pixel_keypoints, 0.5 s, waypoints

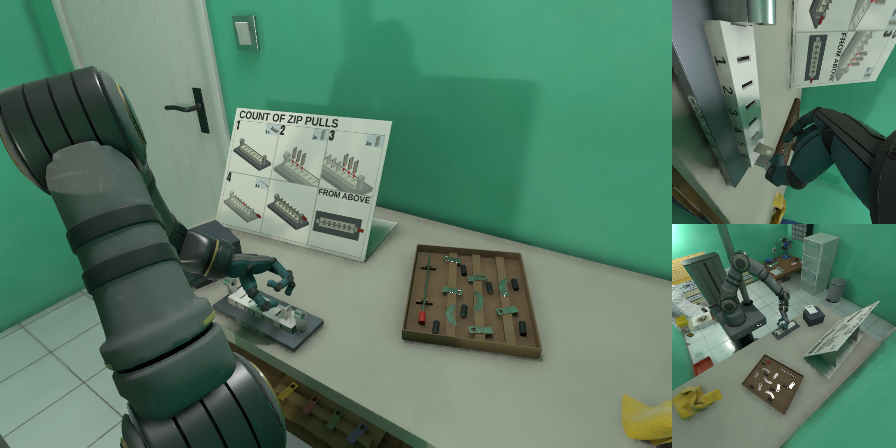R -86 129 707, 65 76 -5, 57 -44 70, 12, tips 14 22 91, 14 56 92, 6 37 62. Base. Camera 507, -5 -87 -48

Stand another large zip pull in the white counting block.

R454454467483555478496541488t500500500i500500500m500500499
